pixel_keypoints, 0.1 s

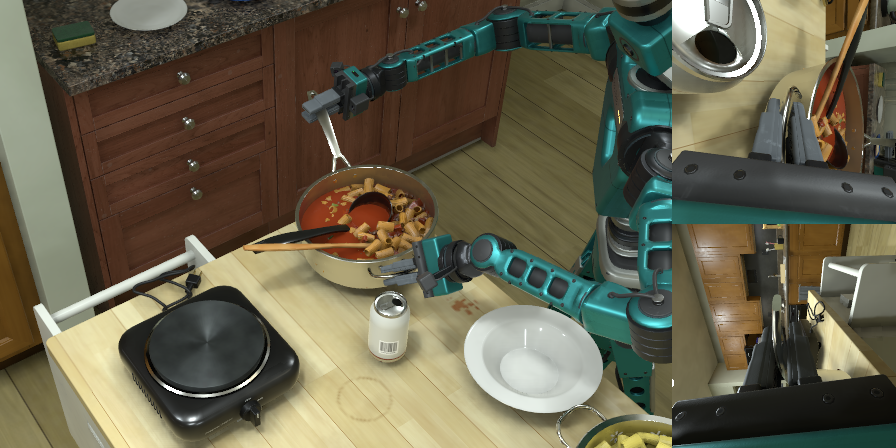R -51 -224 1851, -80 43 -41, -7 61 79, 13. L 97 87 1604, -74 18 65, -23 -97 2, 11. Camera 1241, 2 -74 -67

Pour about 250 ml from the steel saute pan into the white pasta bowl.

R522296498475323500474334494 L613553498555560498558577498
